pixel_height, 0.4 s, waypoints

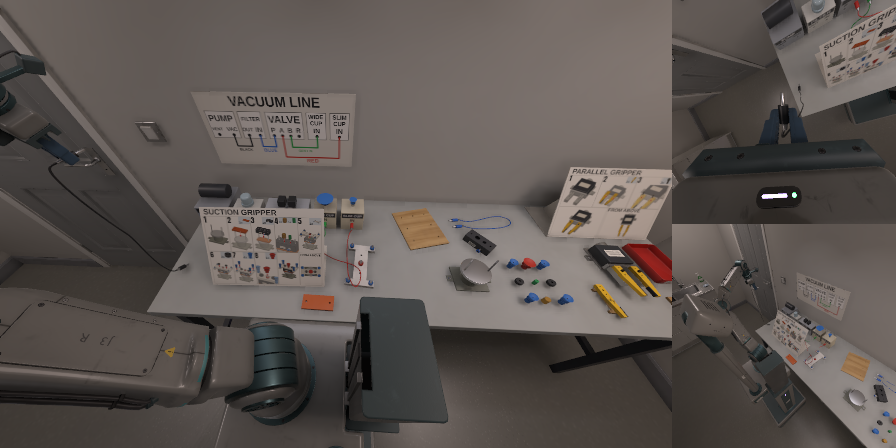R -568 256 418, -13 94 31, 90 24 -35, 14. Base. Head -87 48. Camera 788, 0 75 66, 100 0 0

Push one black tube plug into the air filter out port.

R129196385482492473486 B500500500 E500500
